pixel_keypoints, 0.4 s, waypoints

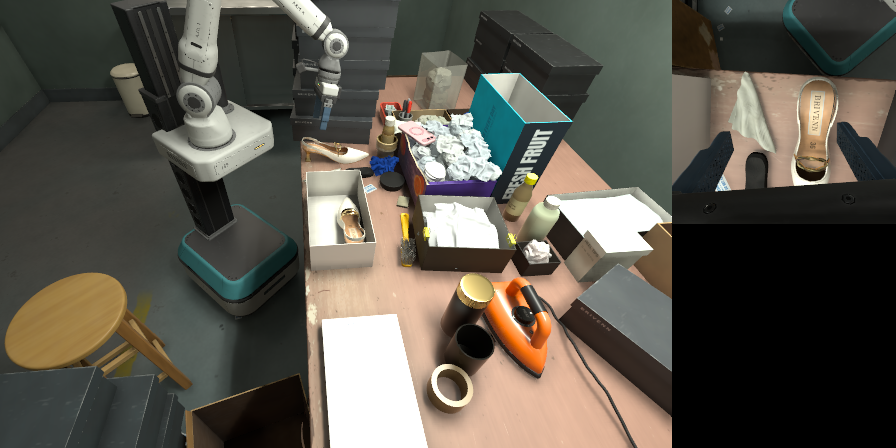R -52 -336 1094, -22 80 56, -25 -60 76, 92. Camera 742, 2 -69 -73

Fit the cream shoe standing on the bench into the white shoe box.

R492308547493369573490347552
